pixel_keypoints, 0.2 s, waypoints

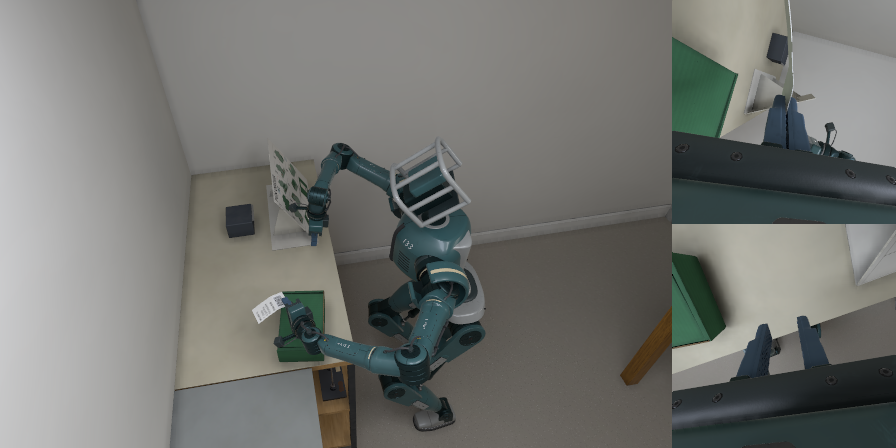R -80 55 1778, -9 71 70, -1 -70 71, 30. L -161 249 1559, -46 -41 78, -14 -84 -52, 0. Base. Camera 1464, -4 -71 -70

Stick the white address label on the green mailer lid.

R479486500477530498477512502 L464646500 B494525525
